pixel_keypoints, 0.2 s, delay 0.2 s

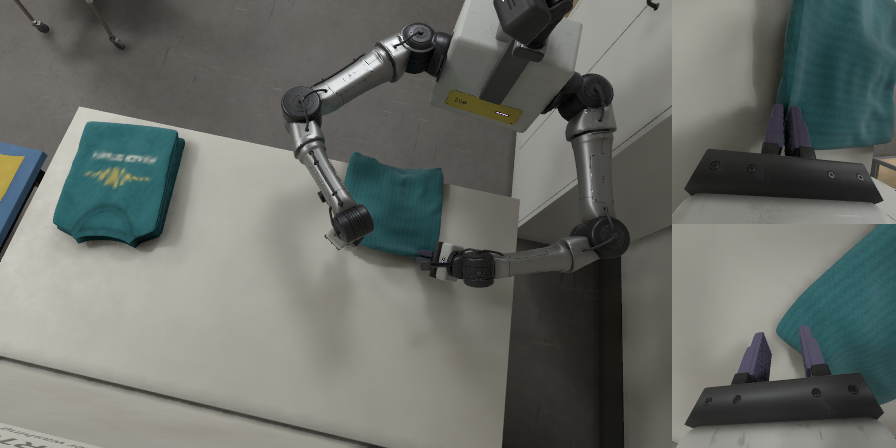R 11 24 1130, -17 14 98, 68 -70 22, 37. L 245 90 1156, -57 -11 81, 21 -98 2, 7. Base. Camera 1138, 3 -34 -94

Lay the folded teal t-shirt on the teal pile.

R521509502498530495509500500 L622558501588542501586551501 B500500500
